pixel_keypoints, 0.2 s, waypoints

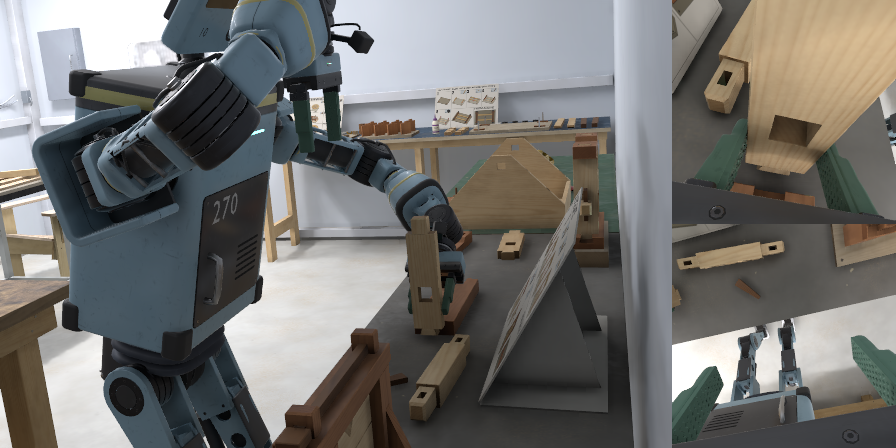R -22 -127 1142, 10 97 22, -32 24 -92, 110. L 179 160 1492, -22 75 -62, -93 2 36, 55. Base. Camera 561, -9 -97 -22

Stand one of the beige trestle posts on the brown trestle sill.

R476248500 L600549502576620500607621503 B500500500
